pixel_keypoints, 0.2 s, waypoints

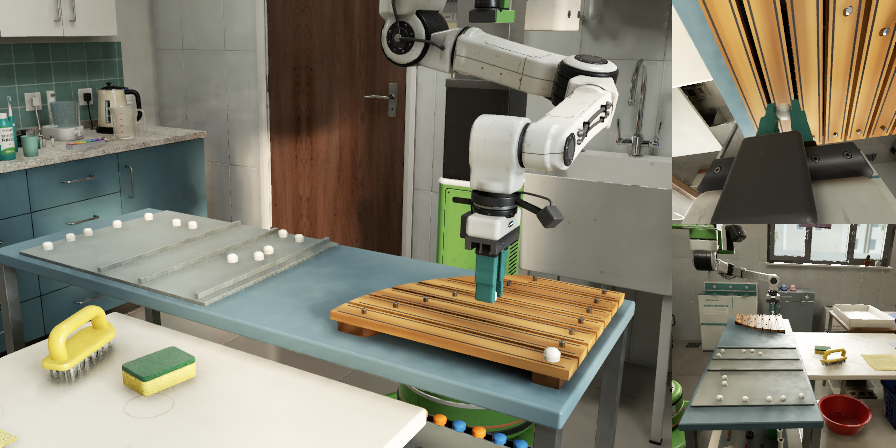R 230 100 1064, -1 96 27, 55 -23 81, 21. Base. Camera 470, 0 -96 -27

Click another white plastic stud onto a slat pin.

R692491470684613478689606462 B500500500
